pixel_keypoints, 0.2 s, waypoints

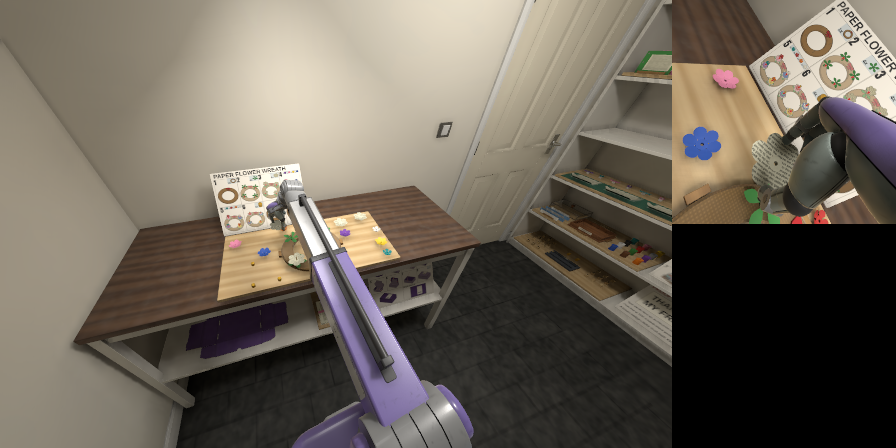R -249 0 952, -1 79 62, -75 -41 51, 31, tips 15 11 122, 15 79 123, 7 35 84, -8 31 76, -18 31 68. Base. Camera 735, 0 -78 -62

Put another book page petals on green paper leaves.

R444455508452493511446488505t500501500i500498500m500500501r500500499l501500500 B500500500
